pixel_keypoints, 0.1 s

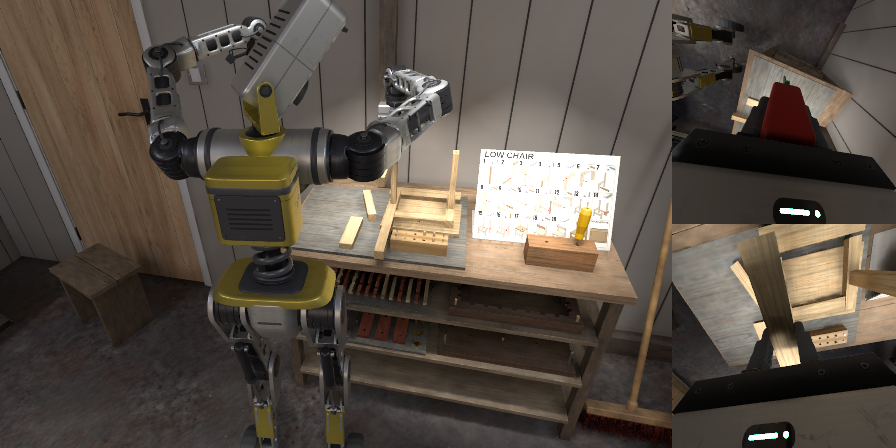R 200 -287 1487, 5 85 53, 97 10 -24, 29. L -222 -388 1379, 6 85 53, 10 -53 84, 42. Base. Camera 1620, -4 -85 -53

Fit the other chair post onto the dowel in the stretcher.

R559321502552373500564374502 L423255500431310497426318503 B500500500
